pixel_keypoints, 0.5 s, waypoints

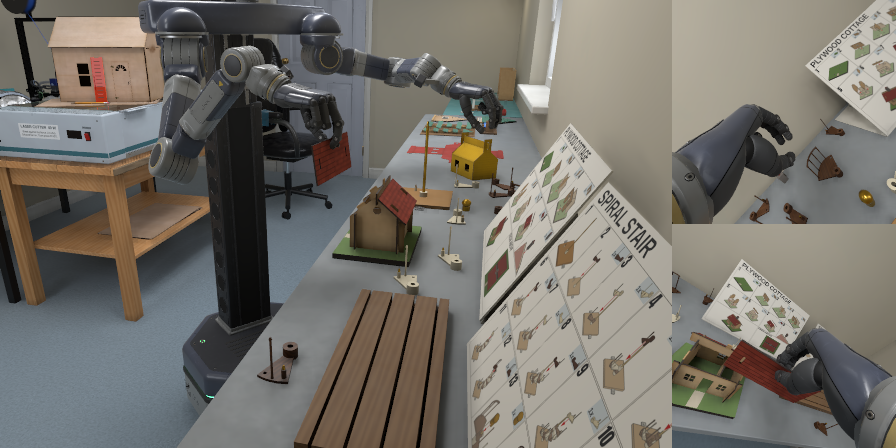R -10 -161 1010, 36 92 16, 84 -24 -48, 0, tips 15 40 124, 24 52 125, 7 52 125, -10 41 58, -20 38 54. L 388 -253 1318, 35 94 2, -68 24 69, 18, tips 15 -30 124, 24 -63 125, 7 -64 125, -10 -40 66, -21 -39 59. Base. Camera 438, 0 -94 -35

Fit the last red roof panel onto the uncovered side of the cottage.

R471291498489381499497376498t505532483i495483492m498484490r500500500l501500500 L631287498643356496653350500t500500500i500500500m500500500r500500499l500500500 B496509493
